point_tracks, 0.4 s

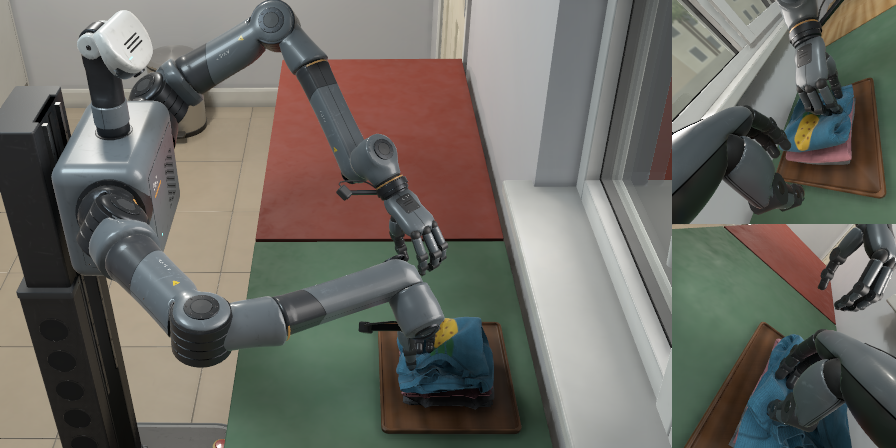R 141 242 1639, 6 82 57, 12 -57 81, 26, tips 17 25 124, 26 69 125, 6 67 124, -14 67 121. L 155 72 1739, 16 86 48, -59 -31 75, 46, tips 17 -16 123, 26 -78 125, 6 -78 125, -15 -78 121. Base. Camera 1224, -1 -81 -58
0: (410.5, 303.8, 1.570)
1: (410.6, 362.2, 1.620)
2: (412.0, 344.9, 1.658)
3: (0.017, 0.025, 0.124)
4: (0.026, 0.069, 0.125)
5: (0.006, 0.067, 0.124)
6: (-0.014, 0.067, 0.121)
10: (406.2, 206.9, 1.680)
11: (403.0, 254.2, 1.763)
12: (424.8, 265.7, 1.714)
13: (0.017, -0.016, 0.123)
14: (0.026, -0.078, 0.125)
15: (0.006, -0.078, 0.125)
16: (-0.015, -0.078, 0.121)
base: (0.000, 0.000, 0.000)

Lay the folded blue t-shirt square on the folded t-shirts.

0: (410.3, 305.5, 1.567)
1: (410.2, 365.9, 1.612)
2: (411.9, 344.9, 1.658)
3: (0.017, 0.022, 0.124)
4: (0.027, 0.077, 0.124)
5: (0.006, 0.072, 0.124)
6: (-0.014, 0.072, 0.121)
10: (406.3, 207.0, 1.680)
11: (403.2, 254.4, 1.763)
12: (425.0, 265.7, 1.714)
15: (0.006, -0.079, 0.124)
